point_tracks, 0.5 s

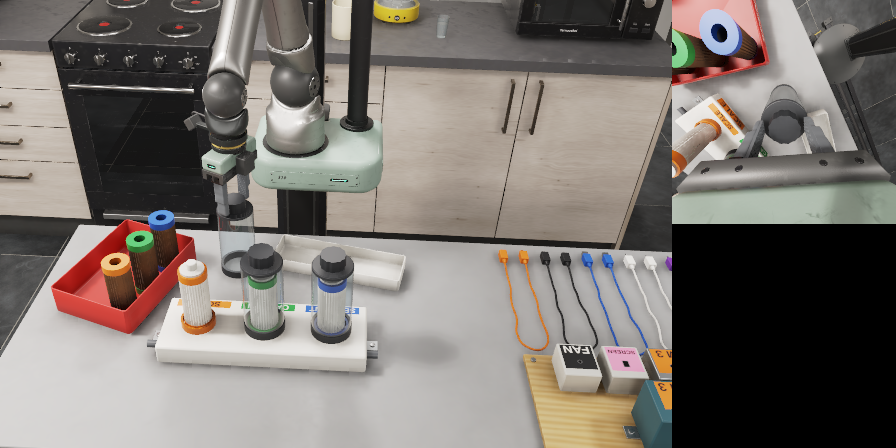R -199 -46 1308, -2 80 59, 48 -51 71, 56. Base. Camera 911, 2 -81 -59
0: (228.2, 145.5, 1.236)
1: (221.0, 209.1, 1.281)
2: (243.9, 189.9, 1.335)
base: (0.000, 0.000, 0.000)

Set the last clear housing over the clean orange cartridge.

0: (228.3, 146.0, 1.237)
1: (229.0, 202.9, 1.299)
2: (236.4, 196.7, 1.317)
